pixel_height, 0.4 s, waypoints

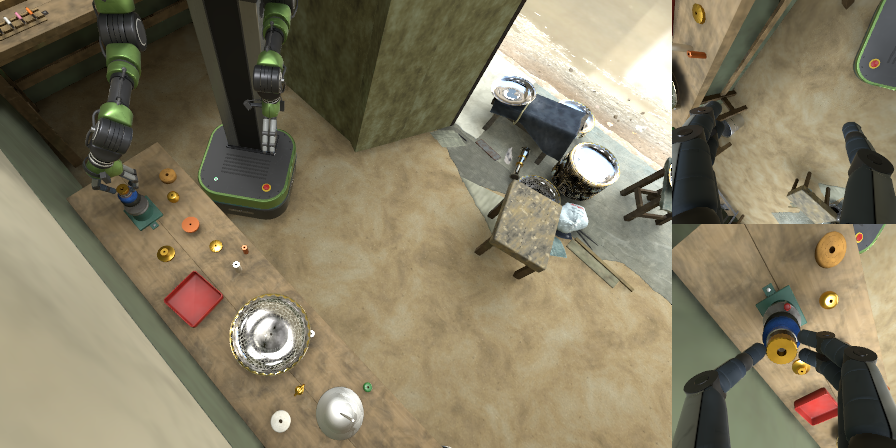R -549 1046 552, 1 100 0, 93 -1 36, 34, tips 0 -29 144, 12 23 146, -12 23 146. L -123 1068 777, -2 90 -43, 4 43 90, 126, tips 0 75 145, 12 -74 147, -12 -74 147. Base. Camera 1226, 8 91 40, 100 -9 0

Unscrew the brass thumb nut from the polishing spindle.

R121187181500611501496t500503502i500498501m500498501 L271137157 B500500500
